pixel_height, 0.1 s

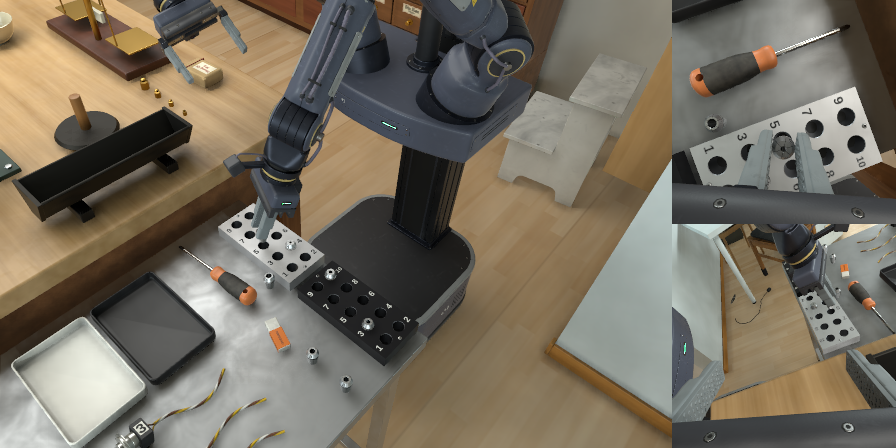R -216 524 916, 59 56 -58, -78 22 -58, 110. L -120 710 658, -31 94 -12, -38 -1 92, 20. Camera 787, 2 73 69, 100 -3 0

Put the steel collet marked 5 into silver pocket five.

R214060263500500500500 L259226077500500500494
